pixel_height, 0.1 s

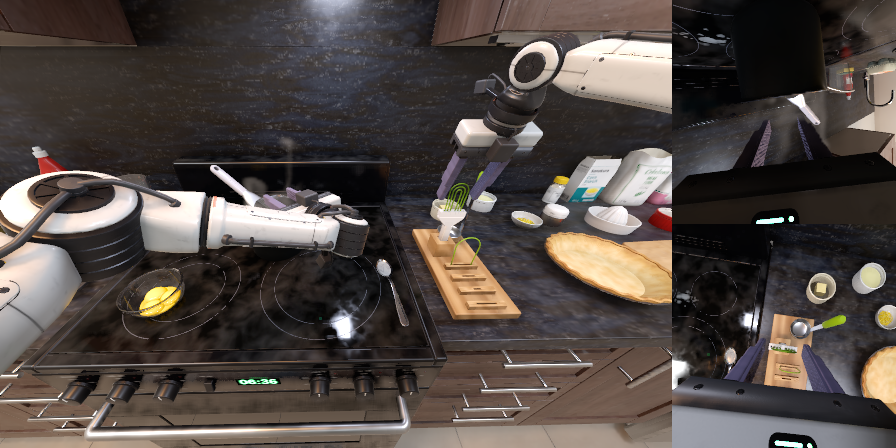R 285 240 469, -1 95 32, 100 1 2, 67. L -140 263 493, -62 14 78, -78 0 -62, 50. Base. Head -6 35. Camera 433, 0 57 82, 100 0 0

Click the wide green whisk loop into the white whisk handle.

R458191195500500500515 L279196170 B500500500
